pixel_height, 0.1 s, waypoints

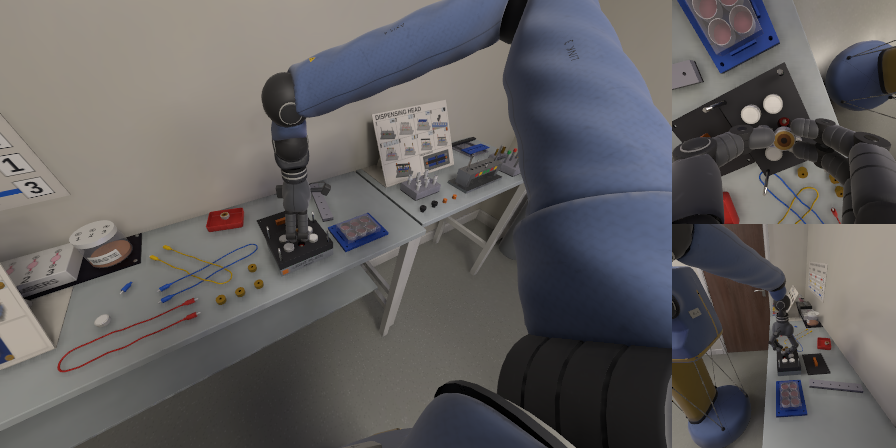R -99 484 512, 0 100 0, 0 0 -100, 19, tips 0 -22 158, 15 17 159, -15 22 161. Base. Camera 590, 0 66 75, 100 0 0

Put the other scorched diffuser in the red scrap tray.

R286219133500524500485t500502498i500500500m500495498 B500500500
